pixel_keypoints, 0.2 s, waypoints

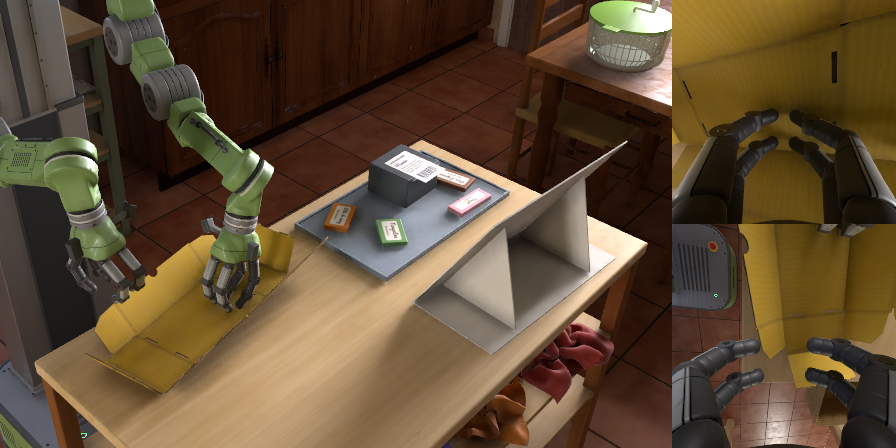R -384 118 1449, 12 83 54, 82 23 -53, 45, tips 18 -31 131, 18 31 131, -18 31 130, -18 -30 131. L -204 142 1583, -19 91 38, 63 -18 75, 11, tips 18 13 146, 18 -14 146, -18 -14 147, -18 14 147. Base. Camera 1068, 3 -81 -59

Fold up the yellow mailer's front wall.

R270499532277579526303590527t500500499i500500500m500500500r500500500 L401530504400608508383618501t500515505i500500500m500500500r500500501 B500500500
